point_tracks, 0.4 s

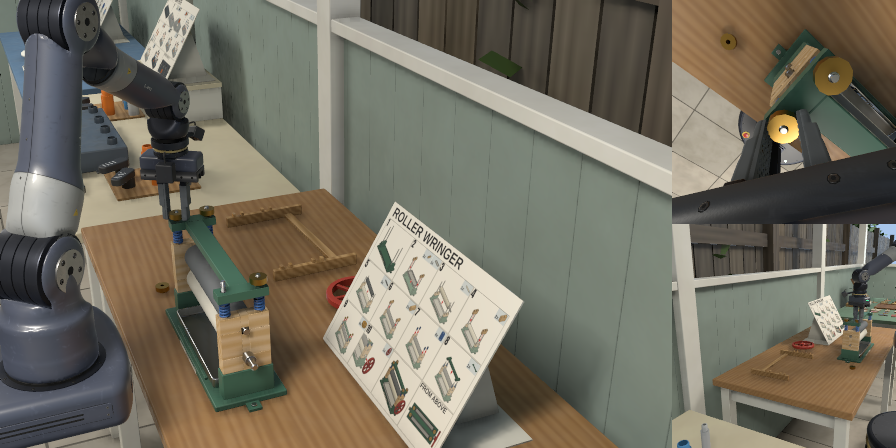R -308 -22 1703, 1 91 40, 99 6 -16, 27. Base. Camera 898, -1 -91 -41
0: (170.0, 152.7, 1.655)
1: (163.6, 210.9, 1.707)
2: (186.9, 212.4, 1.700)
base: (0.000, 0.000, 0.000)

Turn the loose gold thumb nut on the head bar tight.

0: (170.0, 152.9, 1.656)
1: (160.8, 211.0, 1.708)
2: (189.6, 212.8, 1.699)
